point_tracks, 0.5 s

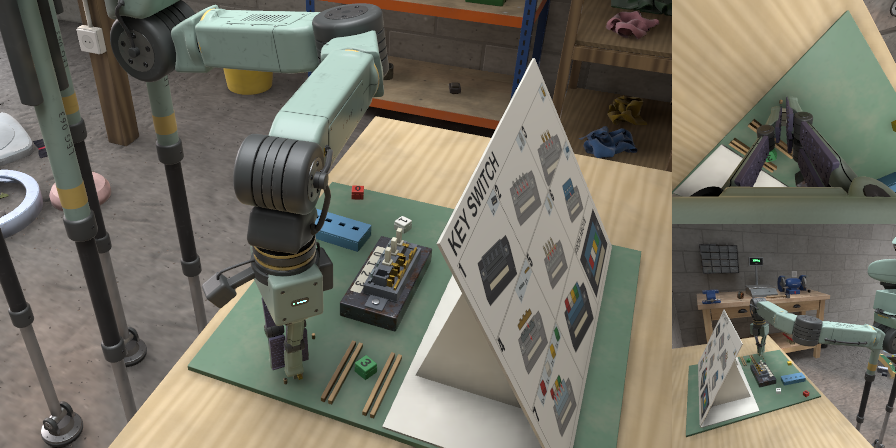R -51 151 810, 1 81 59, -37 -55 75, 5. Base. Camera 642, -1 -81 -59
0: (285.2, 275.7, 0.739)
1: (293.8, 363.9, 0.801)
2: (286.6, 349.0, 0.819)
base: (0.000, 0.000, 0.000)

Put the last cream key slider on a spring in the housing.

0: (324.0, 202.6, 0.743)
1: (331.4, 294.0, 0.807)
2: (320.3, 285.0, 0.820)
